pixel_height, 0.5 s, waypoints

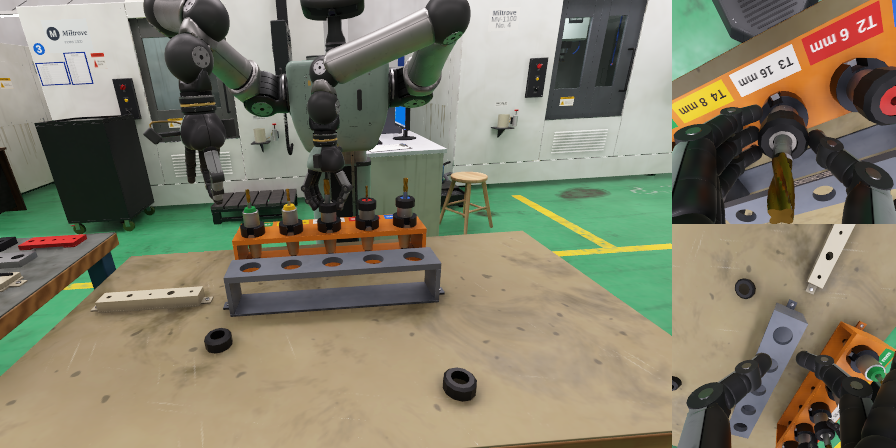R -242 182 664, 1 100 0, -51 1 86, 23, tips 0 -21 145, 23 103 129, 0 20 147, -23 103 129. L -33 282 880, -1 100 0, 90 1 -43, 46, tips 0 32 145, 23 -29 147, 0 -31 147, -23 -29 147. Base. Camera 450, -2 36 93, 100 5 0

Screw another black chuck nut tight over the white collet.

R214191268t500500500i500500500m500500500r500500500 L328202167499551500482t500473491i500514496m500519495r500514496 B500500500
